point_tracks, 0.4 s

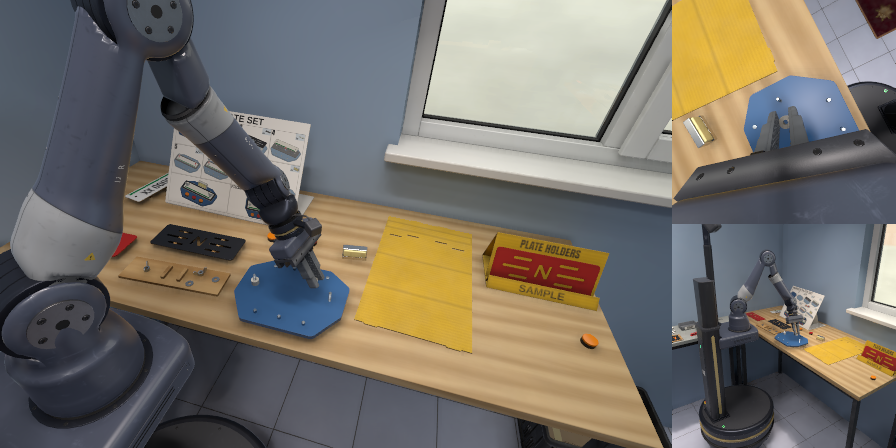R -44 117 745, 39 84 39, -42 53 -74, 16. Base. Camera 1426, 5 -80 -60
0: (290.0, 231.3, 0.698)
1: (318.3, 272.4, 0.758)
2: (310.6, 283.2, 0.731)
base: (0.000, 0.000, 0.000)

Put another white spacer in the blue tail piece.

0: (298.6, 235.7, 0.694)
1: (325.1, 277.4, 0.752)
2: (321.7, 283.8, 0.737)
